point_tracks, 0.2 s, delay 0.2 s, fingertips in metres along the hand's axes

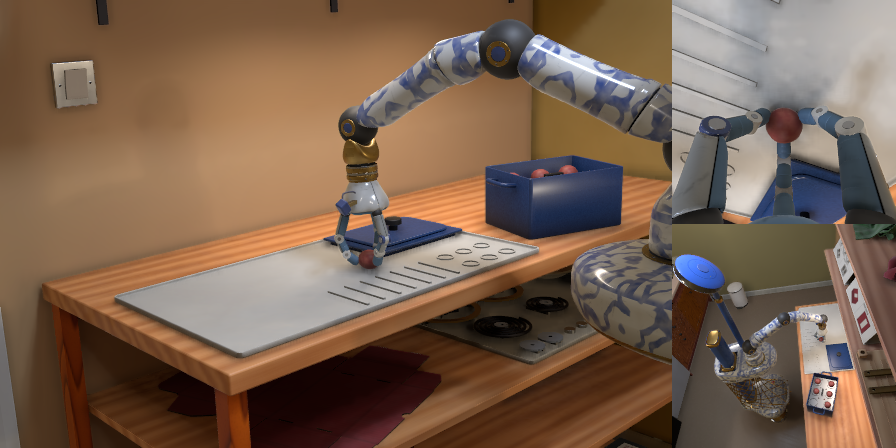R 63 62 1685, 9 98 20, -54 -12 83, 37, tips 0 -26 146, 23 13 146, -24 13 146. Base. Camera 505, -4 -97 -25
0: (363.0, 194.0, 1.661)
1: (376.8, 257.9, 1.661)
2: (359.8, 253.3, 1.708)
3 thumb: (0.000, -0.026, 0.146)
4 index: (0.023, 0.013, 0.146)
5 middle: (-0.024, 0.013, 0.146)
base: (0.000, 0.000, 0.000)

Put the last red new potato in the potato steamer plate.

0: (364.6, 185.6, 1.658)
1: (376.0, 249.0, 1.665)
2: (363.6, 245.9, 1.699)
3 thumb: (0.000, -0.004, 0.136)
4 index: (-0.002, -0.002, 0.132)
5 middle: (0.002, -0.001, 0.132)
